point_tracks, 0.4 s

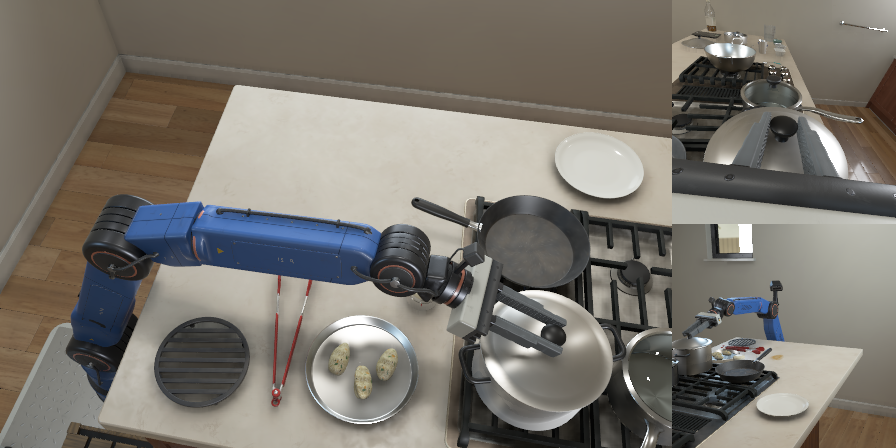R 344 176 962, 89 44 8, -33 77 -54, 38. Camera 2017, -1 -57 -82
0: (486.5, 302.0, 0.952)
1: (555.3, 318.8, 0.977)
2: (550.3, 351.1, 0.946)

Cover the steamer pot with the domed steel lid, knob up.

0: (486.6, 301.9, 0.952)
1: (556.9, 309.1, 0.988)
2: (548.5, 361.7, 0.936)
